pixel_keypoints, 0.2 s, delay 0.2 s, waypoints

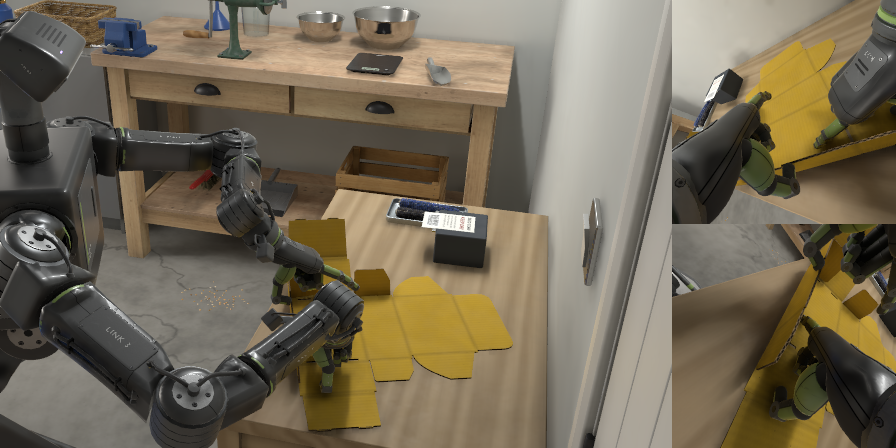R -24 274 1356, -1 94 35, -10 -35 93, 62, tips 14 18 106, 25 146 94, 6 44 74, -10 40 66, -21 39 60. L -59 145 1432, 0 88 47, -95 14 -27, 62, tips 16 -16 107, 26 -143 97, 6 -43 74, -10 -40 66, -21 -39 60. Base. Camera 871, 3 -88 -47

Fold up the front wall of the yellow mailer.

R484651504485759506482729496t501499500i504488513m500500500r500500499l501500500 L448528495430617496470606495t500499499m500500500l501500499 B500500500
